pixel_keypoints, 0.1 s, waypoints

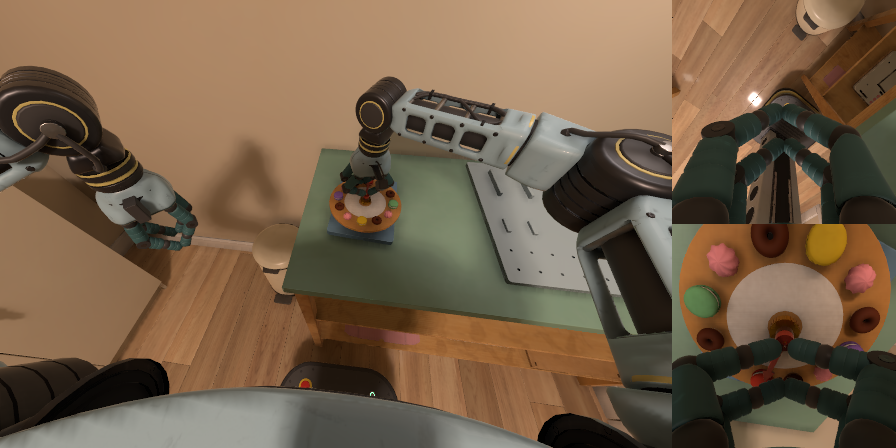R 70 -83 561, -2 51 86, -98 15 -11, 4, tips 19 -9 109, 19 11 109, -19 6 108, -19 -5 107. L -284 20 402, 1 60 80, 83 -45 33, 0, tips 18 5 130, 19 -8 131, -19 -6 131, -19 7 131. Base. Camera 455, 0 -60 -80

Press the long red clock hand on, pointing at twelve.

R534394503533448504520451502t500492500i500508500m500508500r500492500 L293442501350510502335520498t500498499i500504498m500503499r500497498 B500500499
